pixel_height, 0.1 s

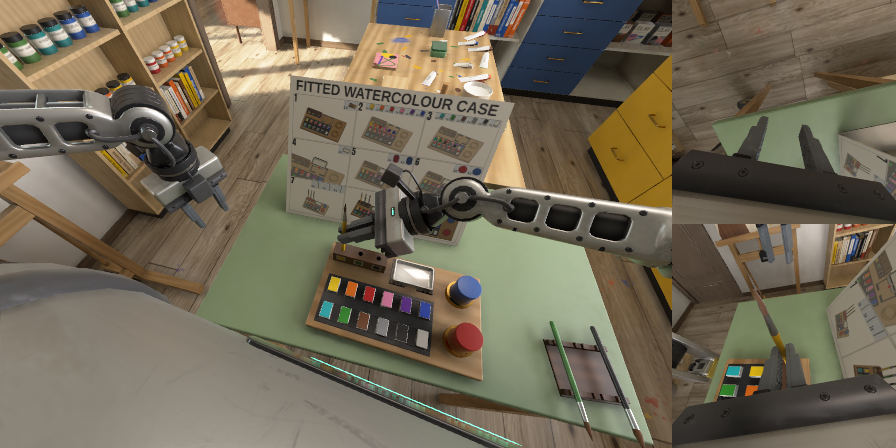R 18 400 246, -81 57 8, 9 0 100, 7. L -249 399 296, 0 100 0, 64 0 76, 44. Base. Head 20 56. Camera 510, 0 83 56, 100 0 0

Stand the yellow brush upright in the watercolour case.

R344237097500500500500 E499500
